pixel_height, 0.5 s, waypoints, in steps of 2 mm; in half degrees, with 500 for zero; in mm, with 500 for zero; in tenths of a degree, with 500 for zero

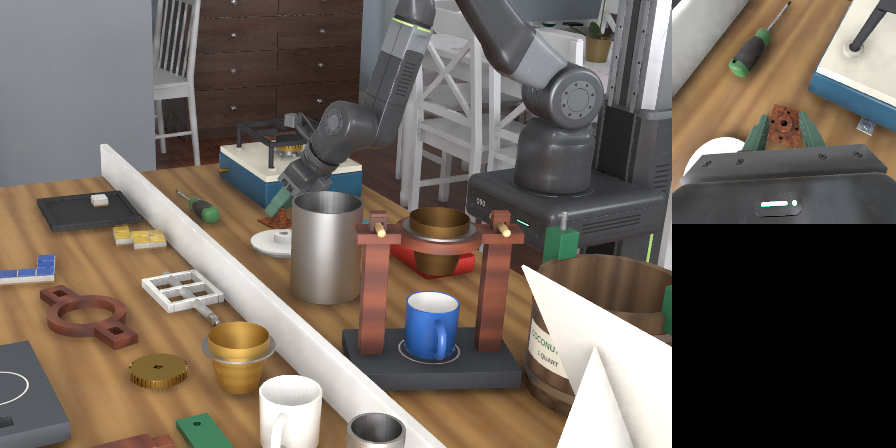R -83 587 1685, -54 79 30, 48 0 88, 43. Base. Camera 1403, 1 34 94, 100 -4 0

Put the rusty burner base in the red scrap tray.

R278205407500500501460 B500500500
